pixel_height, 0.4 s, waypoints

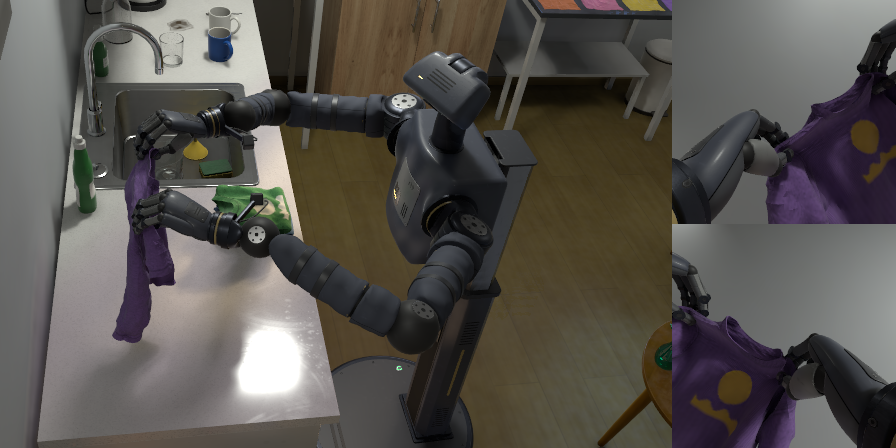R -275 997 1274, -66 57 -49, -52 -82 -25, 0, tips 16 47 121, 21 59 126, 4 56 124, -12 53 122, -27 55 109. L -241 992 1078, -78 61 16, 60 79 -12, 0, tips 18 -44 122, 22 -59 126, 4 -56 124, -13 -52 121, -28 -55 109. Base. Camera 1434, 7 66 74, 99 -11 0

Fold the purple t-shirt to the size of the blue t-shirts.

R150153426477509498500t502512494i499486495m500497499r500500500l500500500 L146199468501488502500t500486494i498514495m500503498r500500500l500500500 B500500500
